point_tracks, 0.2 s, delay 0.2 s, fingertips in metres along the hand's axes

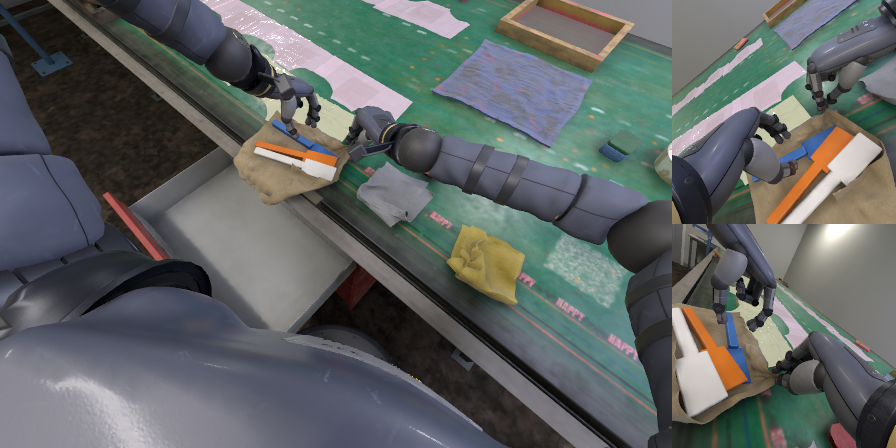R 40 -192 634, -31 14 94, -22 -97 7, 0, tips 13 39 125, 25 48 125, 3 46 125, -10 43 56, -22 42 51. L -73 -218 614, 8 53 85, -64 68 -37, 34, tips 15 -22 124, 24 -71 125, 6 -71 125, -10 -41 66, -21 -39 59. Base. Head 22 62. Camera 1347, 0 -47 -88
0: (375.9, 113.4, 0.521)
1: (353.4, 144.0, 0.633)
2: (351.4, 135.8, 0.635)
3 thumb: (0.013, 0.039, 0.125)
4 index: (0.025, 0.048, 0.125)
5 middle: (0.003, 0.046, 0.125)
6 ring: (-0.010, 0.043, 0.056)
7 little: (-0.022, 0.042, 0.051)
10: (290.9, 73.1, 0.513)
11: (294.0, 132.8, 0.605)
12: (310.3, 119.6, 0.624)
13 thumb: (0.015, -0.022, 0.124)
14 index: (0.024, -0.071, 0.125)
15 middle: (0.006, -0.071, 0.125)
16 ring: (-0.010, -0.041, 0.066)
17 little: (-0.021, -0.039, 0.059)
base: (0.000, 0.000, 0.000)
head: (0.386, 1.083)

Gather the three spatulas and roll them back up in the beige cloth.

0: (376.1, 113.6, 0.522)
1: (353.5, 144.2, 0.634)
2: (351.5, 136.0, 0.635)
3 thumb: (0.017, 0.060, 0.117)
4 index: (0.021, 0.039, 0.121)
5 middle: (0.005, 0.039, 0.120)
7 little: (-0.021, 0.042, 0.051)
10: (288.6, 74.6, 0.510)
11: (290.0, 136.7, 0.598)
12: (310.6, 118.7, 0.625)
13 thumb: (0.015, -0.012, 0.124)
14 index: (0.024, -0.081, 0.125)
15 middle: (0.006, -0.082, 0.125)
17 little: (-0.022, -0.039, 0.059)
